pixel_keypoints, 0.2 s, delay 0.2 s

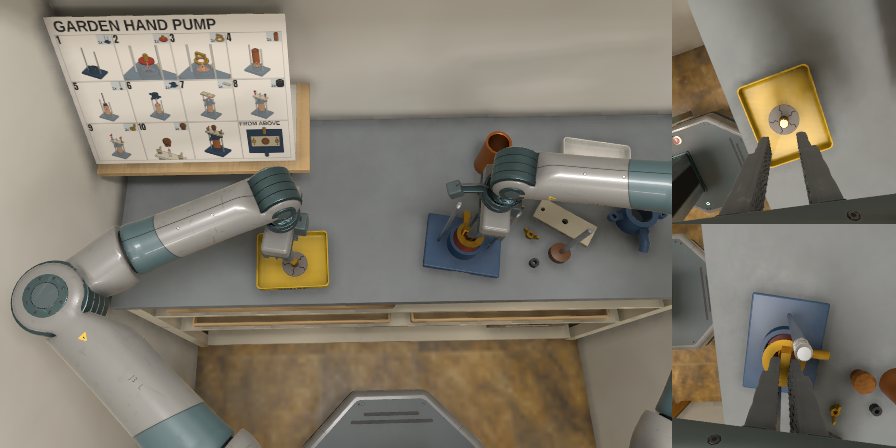R 289 10 1058, 0 35 94, 16 -92 35, 11. L -94 45 1029, 1 35 94, 16 -93 34, 32. Base. Camera 1916, 0 -35 -94

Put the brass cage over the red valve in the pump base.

R649482527633519526634506523 L447501500455514500451549500 B500500500
